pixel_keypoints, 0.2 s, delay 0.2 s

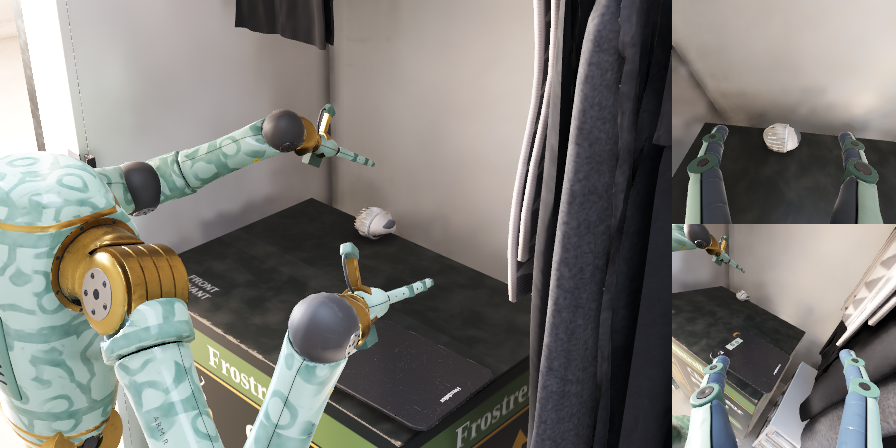R 55 75 1036, 38 -14 91, 89 -19 -40, 83, tips 0 -50 96, 0 49 97. L 20 -117 1592, 59 17 79, 73 30 -61, 83, tips 0 50 96, 0 -49 97. Camera 1691, -2 -89 -46

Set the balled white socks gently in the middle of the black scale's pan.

R508652507507625506590602506 L468384504
